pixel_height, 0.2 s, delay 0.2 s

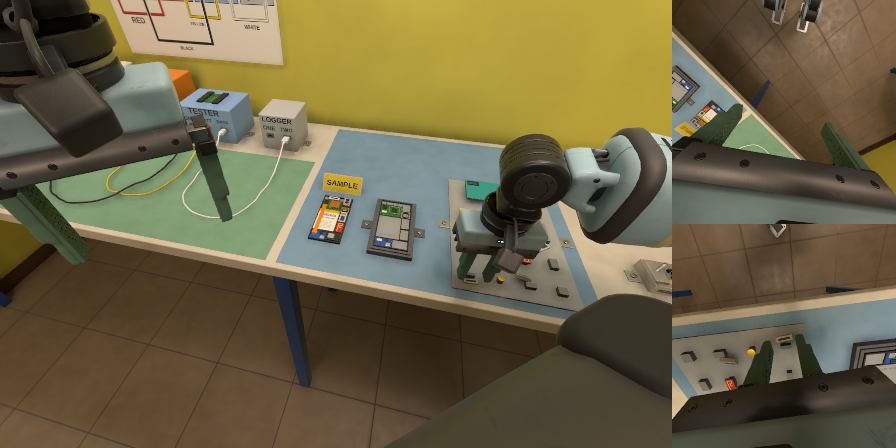R 237 424 308, 0 100 1, -99 0 13, 32. L -162 190 189, 0 100 0, -91 0 -42, 110. Base. Camera 454, 0 71 71, 100 0 0

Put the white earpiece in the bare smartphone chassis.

R472274021500500500500 L152224263 B500500500
